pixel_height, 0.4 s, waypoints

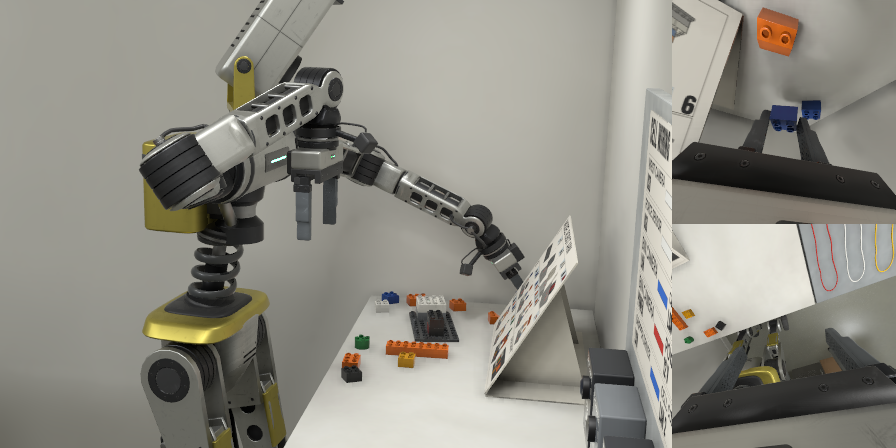R -25 317 1459, 0 100 0, -31 0 -95, 110. L 444 625 2149, 58 81 3, -3 -1 100, 38. Base. Camera 687, 0 21 98, 100 -1 0

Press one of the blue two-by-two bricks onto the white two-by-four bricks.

R316223370 L507290065500431499498 B500500500
